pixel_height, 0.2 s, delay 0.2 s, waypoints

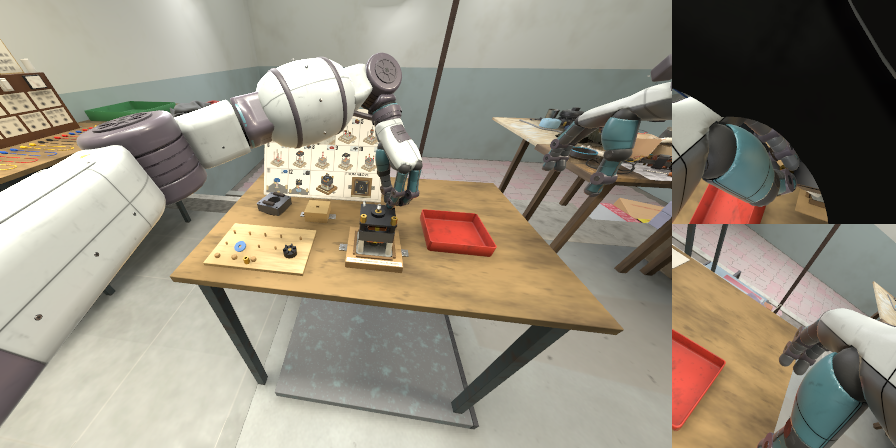R 489 201 427, 0 100 -1, 13 1 99, 90, tips 22 3 153, 34 113 155, 9 113 154. L 132 279 457, 2 100 1, -50 1 86, 0, tips 21 -49 153, 34 -69 155, 9 -68 154. Base. Head 4 38. Camera 420, 0 61 79, 100 0 0

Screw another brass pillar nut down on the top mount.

R573172220502501500501t500500500i500500500m500500500 L392198140501583503501t501493498i499506498m500504498 B500500500
